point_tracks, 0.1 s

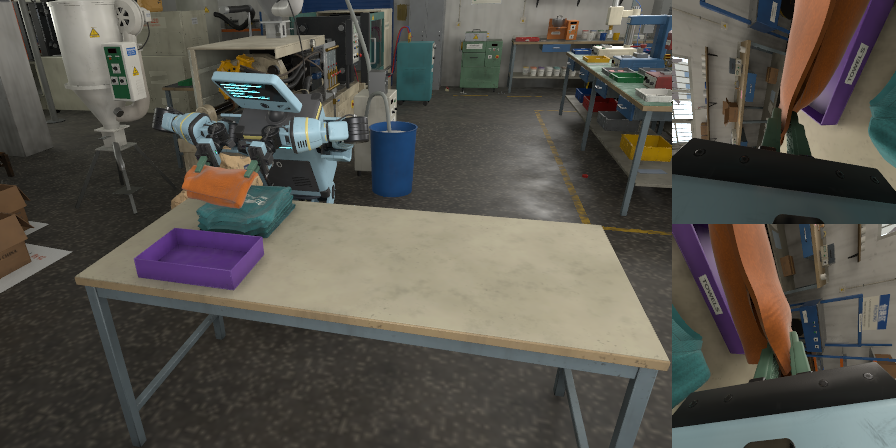R -478 -181 1673, -16 76 -63, -14 -65 -74, 15. L -299 -162 1629, -30 75 -59, 14 64 75, 9. Base. Camera 788, -3 -90 -43
0: (210.1, 149.1, 1.749)
1: (200.6, 175.1, 1.686)
2: (197.1, 167.9, 1.660)
10: (261.5, 152.3, 1.699)
11: (248.8, 178.6, 1.640)
12: (246.4, 172.5, 1.618)
base: (0.000, 0.000, 0.000)

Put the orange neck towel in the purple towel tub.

0: (207.1, 150.9, 1.730)
1: (197.0, 176.5, 1.664)
2: (194.2, 170.7, 1.643)
10: (259.0, 154.6, 1.681)
11: (245.6, 180.4, 1.618)
12: (243.5, 174.9, 1.599)
